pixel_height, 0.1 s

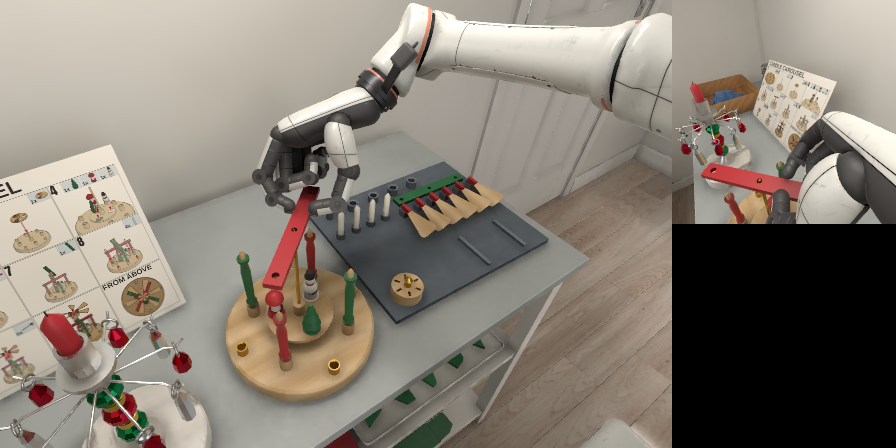R -47 405 450, -13 78 -61, -98 1 21, 7, tips 25 46 155, 25 85 156, 9 64 89, -14 61 79, -31 59 72. Base. Camera 644, 1 68 73, 100 -1 0

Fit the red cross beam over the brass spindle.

R300222227500500500493t501508497i501493497m500500500r500500500l501500500 B500500500
